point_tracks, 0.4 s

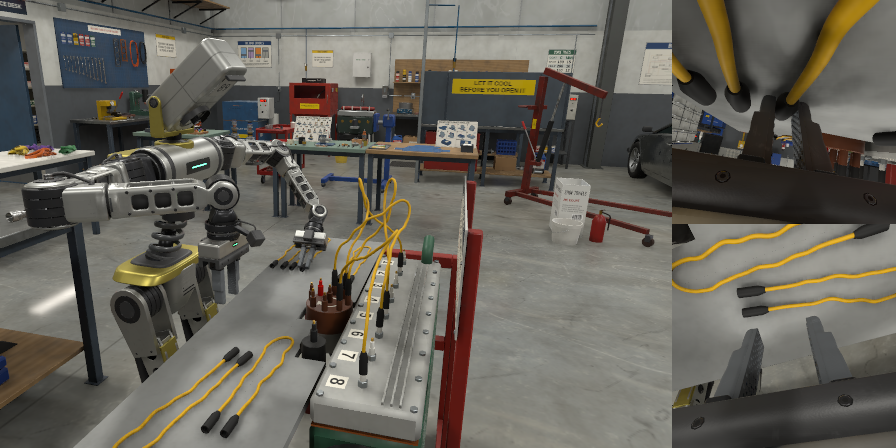R -221 139 970, -2 96 28, -33 26 -91, 39. L -107 138 1616, -20 83 -52, 97 9 -23, 16. Base. Camera 610, 2 -96 -28
0: (223.0, 235.4, 0.936)
1: (233.6, 286.2, 0.996)
2: (217.9, 297.6, 0.943)
10: (311.3, 233.9, 1.679)
11: (308.2, 264.3, 1.612)
12: (298.1, 263.2, 1.621)
base: (0.000, 0.000, 0.000)

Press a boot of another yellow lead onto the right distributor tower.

10: (313.2, 214.5, 1.648)
11: (307.8, 244.6, 1.584)
12: (302.0, 244.0, 1.589)
